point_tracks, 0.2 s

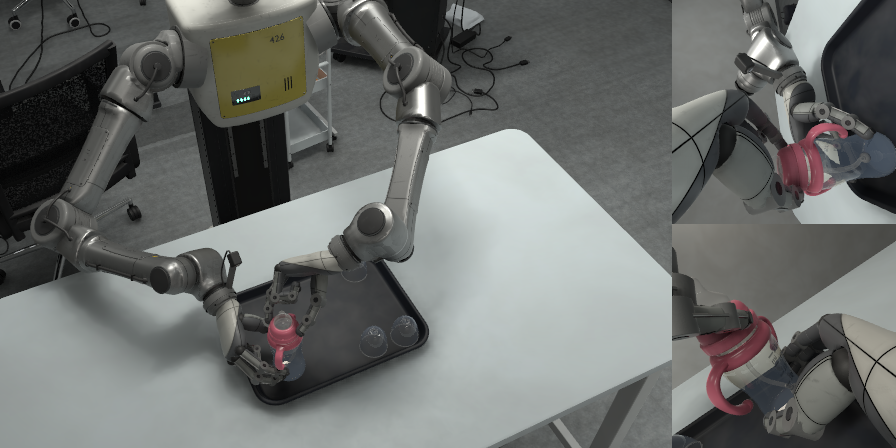R -95 245 1371, 88 44 18, -22 71 -67, 50, tips 13 16 134, 26 81 135, 7 82 135, -11 47 60. L -89 168 1305, -34 94 0, 90 32 -29, 30, tips 13 -17 134, 16 -79 136, 7 -48 69, -11 -46 61. Camera 1207, -1 -68 -73
0: (223.8, 329.9, 1.349)
1: (288.2, 341.5, 1.394)
2: (278.1, 373.3, 1.348)
3: (0.013, 0.016, 0.134)
4: (0.026, 0.081, 0.135)
5: (0.007, 0.082, 0.135)
6: (-0.011, 0.047, 0.060)
10: (307.0, 254.8, 1.305)
11: (296.6, 325.0, 1.297)
12: (271.3, 314.7, 1.312)
13: (0.013, -0.017, 0.134)
14: (0.016, -0.079, 0.136)
15: (0.007, -0.048, 0.069)
16: (-0.011, -0.046, 0.061)

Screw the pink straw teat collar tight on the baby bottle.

0: (224.0, 330.1, 1.349)
1: (287.4, 344.9, 1.389)
2: (279.4, 370.0, 1.353)
3: (0.017, 0.046, 0.127)
4: (0.024, 0.066, 0.132)
5: (0.006, 0.066, 0.131)
6: (-0.011, 0.046, 0.060)
10: (306.8, 255.4, 1.305)
11: (296.3, 325.6, 1.298)
12: (271.0, 315.3, 1.313)
14: (0.016, -0.080, 0.136)
